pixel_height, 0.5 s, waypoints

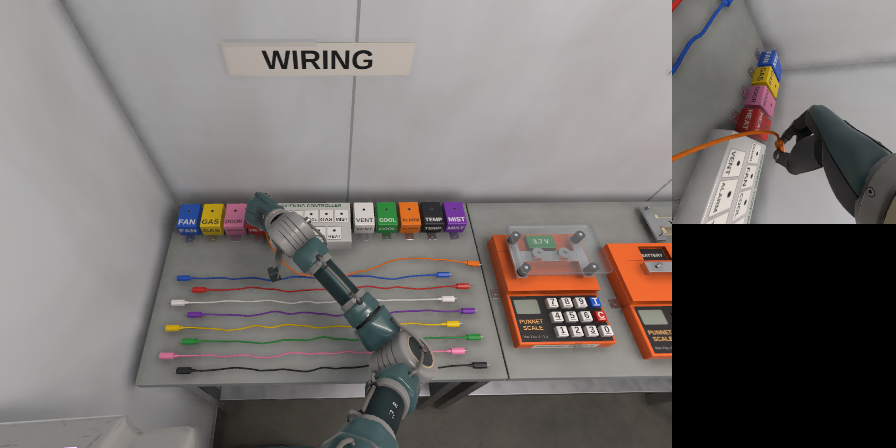R -153 800 550, 16 73 66, -95 -7 30, 2, tips 15 35 124, 16 59 126, 7 46 62, -10 43 55, -22 42 51. Base. Camera 910, 1 84 54, 100 -1 0

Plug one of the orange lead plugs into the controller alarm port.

R278210127464511522498t502515495i503484494m500500500r500500500l501500500 B500500500
